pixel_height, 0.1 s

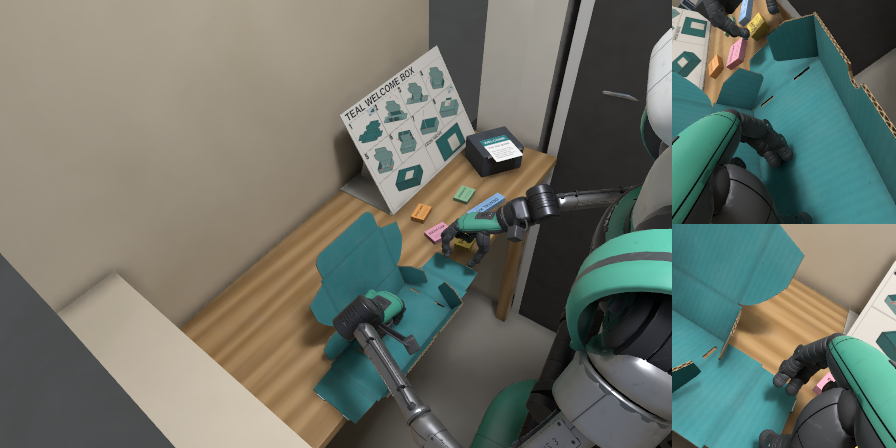R 176 857 723, -28 95 -12, -82 -18 54, 40, tips 15 19 124, 24 74 126, 6 75 125, -10 40 66, -21 39 60. L -4 892 566, -10 99 8, -55 1 -83, 50, tips 15 -13 125, 22 -78 125, 6 -80 126, -10 -40 66, -21 -39 60. Base. Camera 910, -9 70 71, 99 13 0

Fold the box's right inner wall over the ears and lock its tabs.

R469257056503498521500t500500500i500500500m500500500r500500500l500500500 L386332008499501500499t500499500i501499500m500500500r500500500l500500500 B500500500
